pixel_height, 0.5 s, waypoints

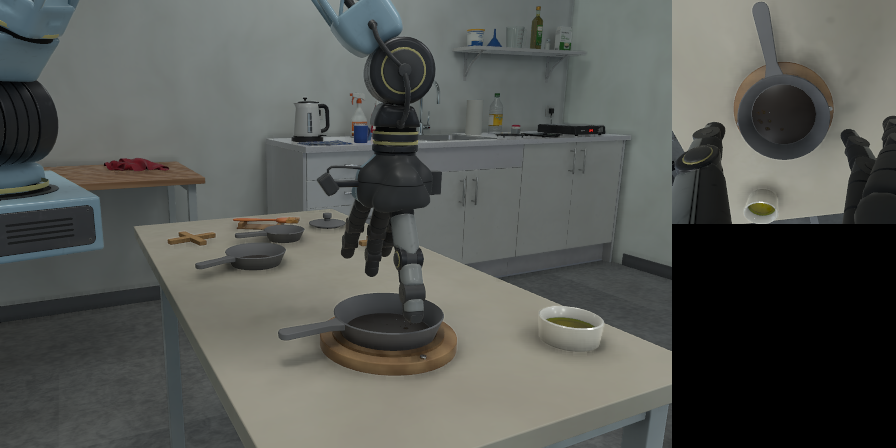R 75 246 731, -1 100 -1, -21 0 98, 152, tips 0 -93 176, 30 124 157, 0 90 178, -30 124 157. Camera 336, 0 22 98, 100 -1 0

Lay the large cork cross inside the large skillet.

R360269089501495500480t500516500m500485500r500500500
